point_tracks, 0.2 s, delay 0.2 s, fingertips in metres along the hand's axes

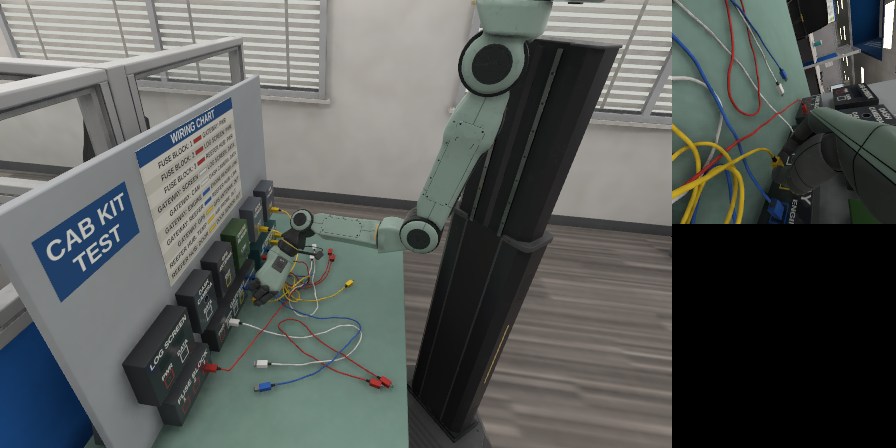R -231 219 1075, -60 63 49, -14 52 -84, 2, tips 20 42 148, 22 71 150, 8 54 74, -13 52 66. Base. Camera 816, 4 -85 -53
0: (278.4, 273.8, 1.016)
1: (258.7, 293.9, 1.084)
2: (256.3, 299.0, 1.066)
3 thumb: (0.020, 0.042, 0.148)
4 index: (0.022, 0.071, 0.150)
5 middle: (0.008, 0.054, 0.074)
6 ring: (-0.013, 0.052, 0.066)
base: (0.000, 0.000, 0.000)

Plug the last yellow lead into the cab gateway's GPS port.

0: (278.5, 273.7, 1.016)
1: (258.8, 294.0, 1.084)
2: (256.5, 298.8, 1.066)
3 thumb: (0.024, 0.059, 0.143)
4 index: (0.025, 0.053, 0.144)
5 middle: (0.008, 0.054, 0.075)
6 ring: (-0.013, 0.052, 0.067)
